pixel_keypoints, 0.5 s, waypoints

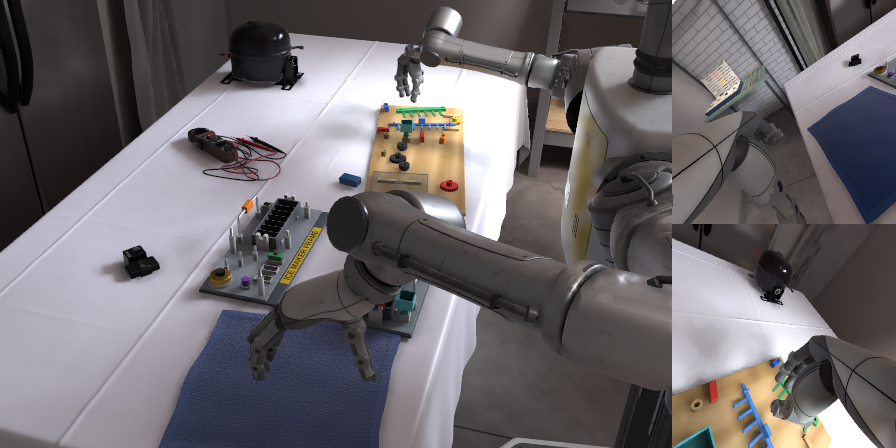R 189 -335 1960, 0 84 54, -43 -49 76, 25, tips 15 30 134, 26 71 136, 7 71 135, -11 43 71. L -22 162 890, 1 84 54, 99 8 -13, 104, tips 9 10 133, 25 -112 135, 6 -113 135, -11 -113 131. Base. Camera 875, -1 -84 -54

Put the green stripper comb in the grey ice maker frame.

R585241544585311541581300545t500499500i500500500m500500500r500500499 L478582500532712500429696500 B500500500
